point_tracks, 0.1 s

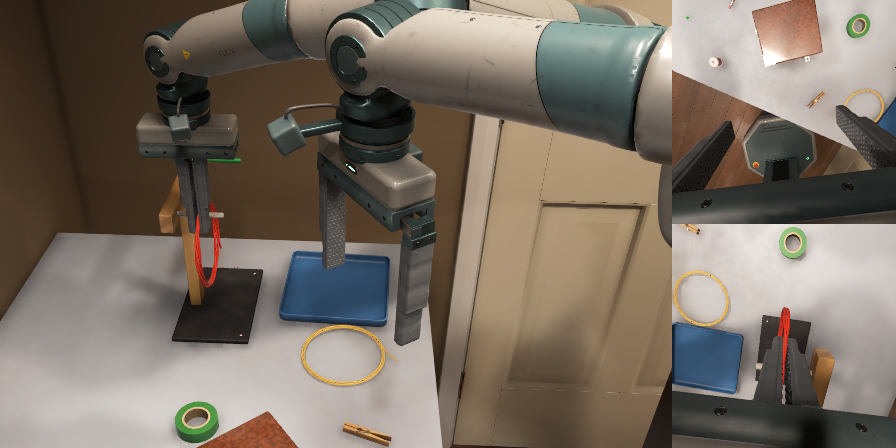R -201 -2 1051, 0 83 55, -100 -3 3, 5. L 33 69 737, -1 83 56, -51 -48 71, 128. Camera 840, 1 -83 -56
0: (189.5, 148.9, 0.985)
1: (206.6, 221.9, 1.051)
2: (190.0, 221.5, 1.052)
10: (371.5, 189.9, 0.670)
11: (330.8, 253.1, 0.789)
12: (409.3, 332.2, 0.684)

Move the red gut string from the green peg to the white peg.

0: (189.3, 154.1, 0.989)
1: (204.5, 226.5, 1.055)
2: (190.7, 226.1, 1.056)
10: (372.6, 190.1, 0.669)
11: (331.5, 253.2, 0.789)
12: (410.2, 332.5, 0.683)
